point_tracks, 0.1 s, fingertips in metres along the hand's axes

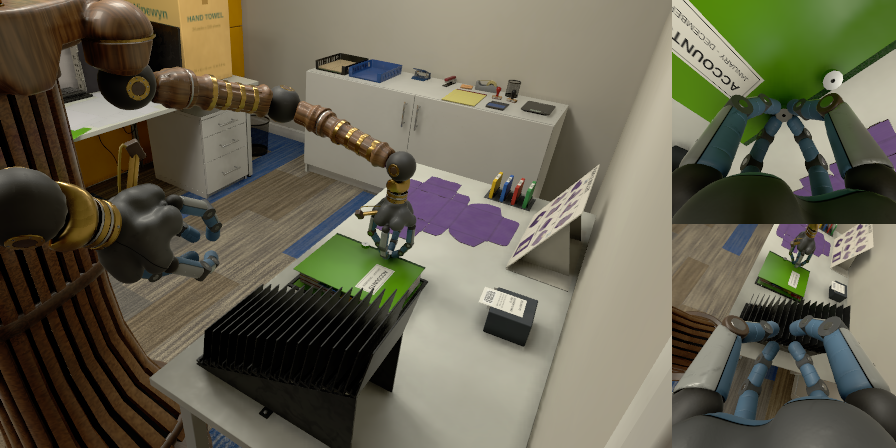R -212 34 732, 37 18 91, 65 65 -39, 28, tips 0 -23 178, 24 1 179, 0 24 179, -23 0 179. L 161 82 1430, -6 85 53, -89 -29 36, 19, tips 0 20 178, 19 0 178, 0 -19 178, -19 1 178. Base. Camera 896, 6 -85 -53
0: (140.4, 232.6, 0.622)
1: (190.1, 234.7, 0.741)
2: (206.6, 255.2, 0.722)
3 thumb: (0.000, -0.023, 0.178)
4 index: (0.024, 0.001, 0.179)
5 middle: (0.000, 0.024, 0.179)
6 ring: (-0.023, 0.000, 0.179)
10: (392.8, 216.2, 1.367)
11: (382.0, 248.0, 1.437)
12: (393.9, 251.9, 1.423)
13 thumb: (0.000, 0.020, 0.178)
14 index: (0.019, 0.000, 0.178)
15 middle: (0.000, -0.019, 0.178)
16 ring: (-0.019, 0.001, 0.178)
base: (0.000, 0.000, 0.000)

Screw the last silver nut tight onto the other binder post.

0: (140.3, 232.6, 0.622)
1: (190.1, 234.6, 0.741)
2: (206.5, 255.1, 0.722)
5 middle: (0.000, 0.025, 0.180)
6 ring: (-0.024, 0.000, 0.179)
10: (392.8, 216.2, 1.367)
11: (385.2, 248.0, 1.439)
12: (390.8, 251.8, 1.423)
13 thumb: (0.000, 0.013, 0.174)
14 index: (0.007, 0.003, 0.171)
15 middle: (0.000, -0.010, 0.173)
16 ring: (-0.007, -0.001, 0.172)
